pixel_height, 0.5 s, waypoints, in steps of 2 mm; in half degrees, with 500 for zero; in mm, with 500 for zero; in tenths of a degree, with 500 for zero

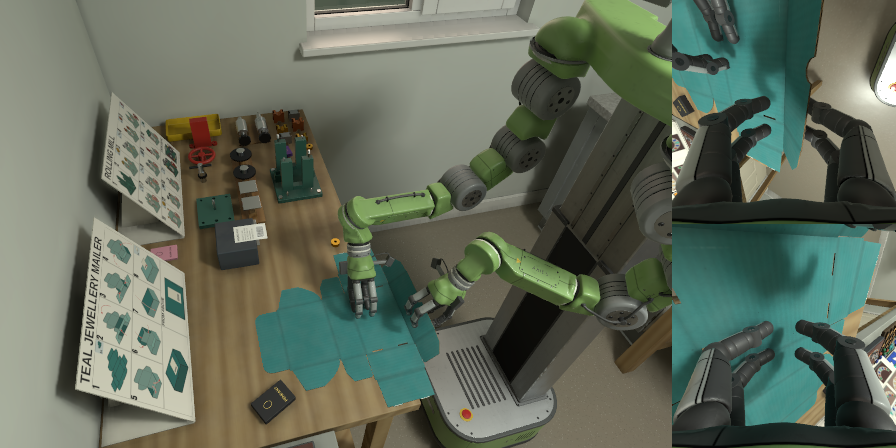R 108 1008 655, 10 82 -56, 16 -57 -80, 24, tips 18 -19 146, 18 21 147, -18 21 147, -18 -20 146. L 249 986 619, -46 88 -13, 84 48 25, 33, tips 18 26 146, 18 -23 145, -18 -23 145, -18 25 146. Base. Camera 1893, 3 72 69, 100 -4 0

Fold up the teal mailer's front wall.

R362309439500500499513t500487503i500500500m500500500r500491502 L394321456511500462467t500479495i500524493m500525492r500472491 B500500500
